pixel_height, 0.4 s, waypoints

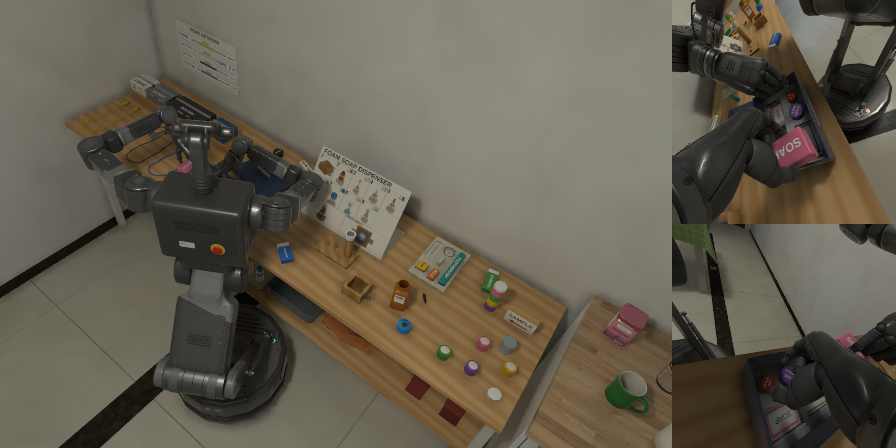R -371 1375 1450, 1 99 -17, -98 -2 -19, 23, tips 15 20 124, 15 74 125, 7 43 74, -10 40 65, -22 39 60. L -514 1339 1560, -12 99 6, -88 -13 46, 31, tips 16 -16 124, 16 -77 125, 6 -45 62, -10 -43 56, -22 -42 51. Base. Camera 1482, 6 72 69, 100 -8 0

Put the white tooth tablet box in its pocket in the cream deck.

R234179132503553499505t500497500i500504500m500500501r500500501l500500500 L198166146503557504485t502482497i502518497m500501501r500501500l500500500 B500500500
